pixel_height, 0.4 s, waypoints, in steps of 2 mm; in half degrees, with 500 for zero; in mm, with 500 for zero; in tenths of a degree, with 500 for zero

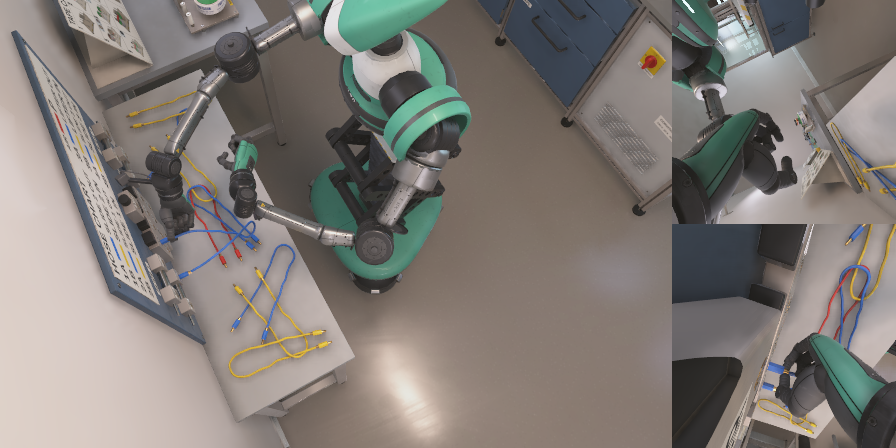R -441 1239 433, 7 42 -91, -13 90 41, 0, tips 17 38 104, 19 53 107, 7 45 63, -10 43 56, -22 42 51. L -322 1226 705, -74 29 61, -64 0 -77, 14, tips 17 -27 106, 18 -67 107, 6 -44 74, -10 -41 66, -21 -39 60. Base. Camera 2209, -2 93 36, 100 2 0

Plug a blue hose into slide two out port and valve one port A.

R168244486499501501500t504519488i505479485m500500500r500500500l501499501 L226147491500500500499t500500500i500500500m500500500r500500500l500500500 B500500500
